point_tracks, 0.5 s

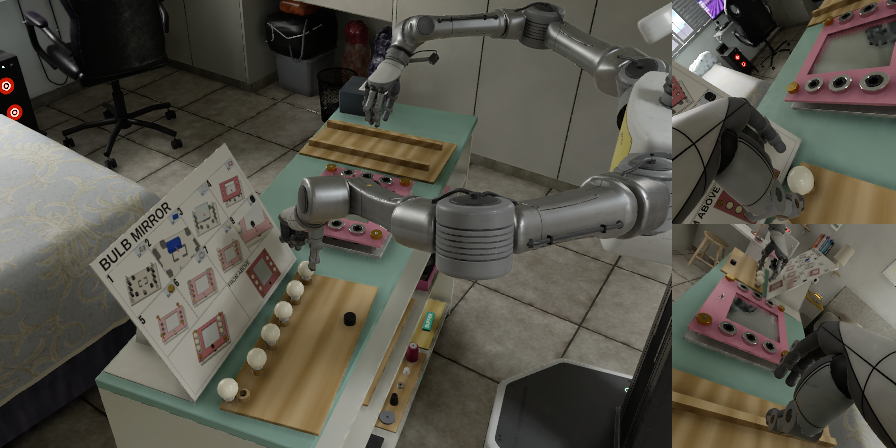R 117 -277 1735, -11 88 47, -61 31 -72, 36, tips 14 25 134, 26 77 136, 6 76 135, -11 44 71. L -62 61 1349, 0 81 59, 49 51 -71, 34, tips 13 -16 134, 16 -86 135, 6 -47 80, -11 -44 71. Base. Camera 1740, -1 -81 -59
0: (386.1, 72.5, 1.678)
1: (385.4, 115.3, 1.755)
2: (373.4, 119.6, 1.714)
3: (0.014, 0.025, 0.134)
4: (0.026, 0.077, 0.136)
5: (0.006, 0.076, 0.135)
6: (-0.011, 0.044, 0.071)
10: (302.8, 204.3, 1.279)
11: (310.8, 260.3, 1.330)
12: (298.6, 245.9, 1.368)
13: (0.013, -0.016, 0.134)
14: (0.016, -0.086, 0.135)
15: (0.006, -0.047, 0.080)
16: (-0.011, -0.044, 0.071)
base: (0.000, 0.000, 0.000)

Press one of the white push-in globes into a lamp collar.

0: (386.1, 72.5, 1.678)
1: (385.5, 115.3, 1.755)
2: (373.3, 119.7, 1.714)
3: (0.014, 0.024, 0.134)
5: (0.006, 0.077, 0.136)
10: (303.7, 215.5, 1.294)
11: (310.6, 269.2, 1.348)
12: (300.4, 257.0, 1.381)
13: (0.014, -0.022, 0.134)
14: (0.016, -0.078, 0.135)
